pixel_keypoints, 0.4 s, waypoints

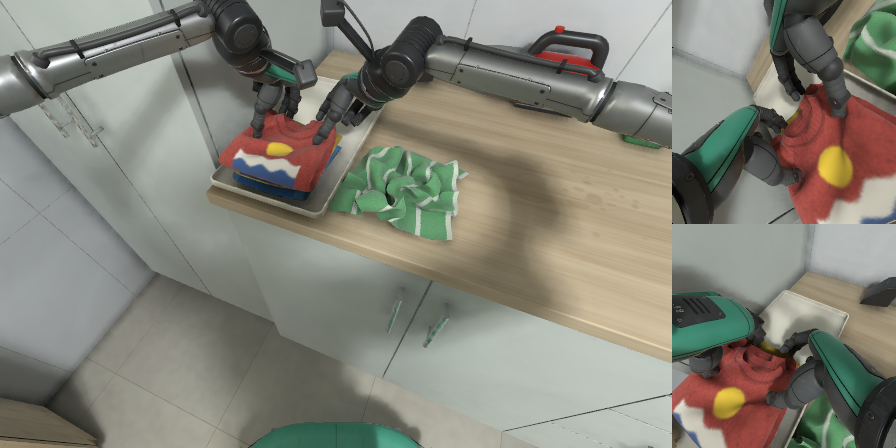R -24 -171 568, -58 56 59, 10 -67 73, 70, tips 15 6 125, 24 88 126, 6 93 125, -10 40 66, -22 39 60. L -113 -185 576, -28 55 78, -49 62 -61, 69, tips 15 -5 124, 24 -89 126, 6 -89 126, -10 -40 66, -22 -39 60. Base. Head 0 46. Camera 1293, 0 -60 -80

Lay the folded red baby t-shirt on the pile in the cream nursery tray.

R528269504481374501489336509t500497500i500503500m499504501r500500500l500500499 L447248504420362498453327509t500506500i500495500m500495500r500500500l500500500
